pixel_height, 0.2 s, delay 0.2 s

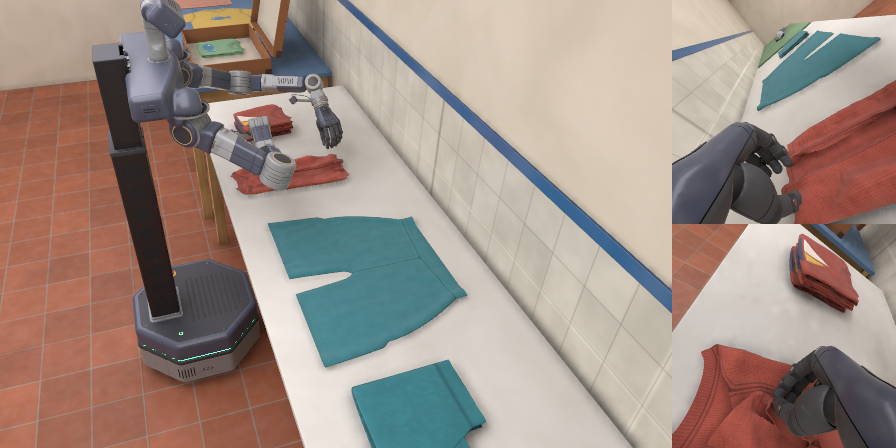R -264 1183 1842, 0 99 -15, -4 15 99, 0, tips 15 45 122, 21 57 125, 4 55 124, -13 52 122, -28 54 110. L -19 1140 1958, 10 97 -22, -40 24 89, 29, tips 15 -25 124, 21 -69 125, 4 -69 125, -13 -69 122, -28 -71 109. Base. Camera 1226, 1 62 79, 100 -1 0

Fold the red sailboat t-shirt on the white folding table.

R260167038483505500500t501508497i499491497m500498499r500500500l500500500 L325143086500500500501t500500500i500501500m500500500r500500500l500500500 B500500500
